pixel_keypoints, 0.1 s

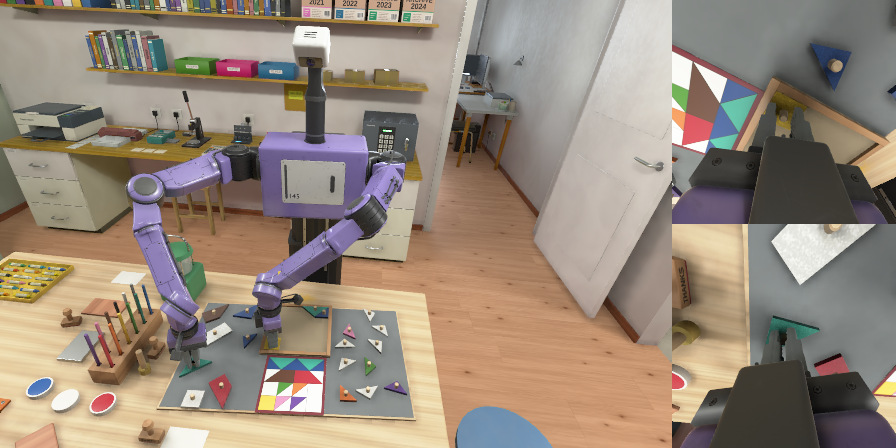R -410 395 1022, -4 86 51, 95 -12 28, 10. L -196 357 1093, -4 86 50, -30 -49 82, 23. Base. Camera 907, 4 -86 -51

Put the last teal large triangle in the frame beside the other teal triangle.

R349656495353702497361699495 L434625496435661497437676496
